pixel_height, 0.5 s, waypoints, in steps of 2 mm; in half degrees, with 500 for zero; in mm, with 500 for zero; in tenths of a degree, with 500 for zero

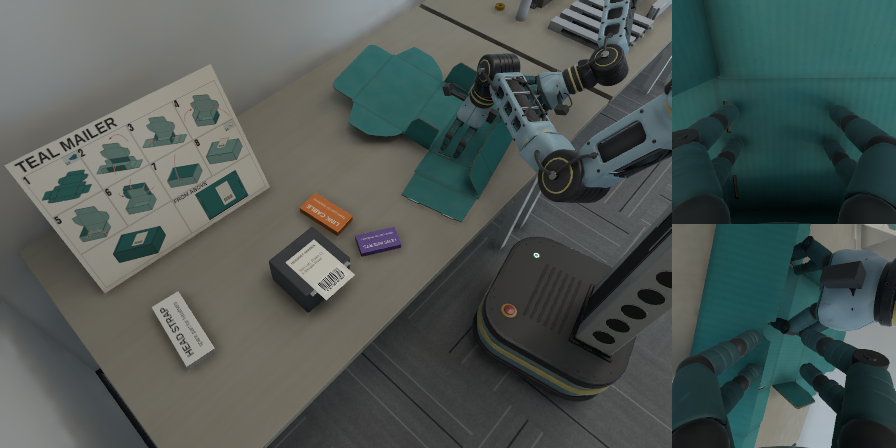R 410 776 896, -80 60 10, -59 -80 7, 34, tips 19 -28 130, 19 23 129, -19 23 130, -19 -32 130. L 302 848 868, -16 98 10, 55 0 84, 81, tips 19 48 131, 19 -49 131, -19 -49 132, -19 48 131. Base. Camera 1619, -1 81 58, 100 1 0

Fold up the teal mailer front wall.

R498111409501499505510t500497501i500508502m500508502r500503501 L458139382501500500501t500500500i500500500m500501500r500504500 B500500500
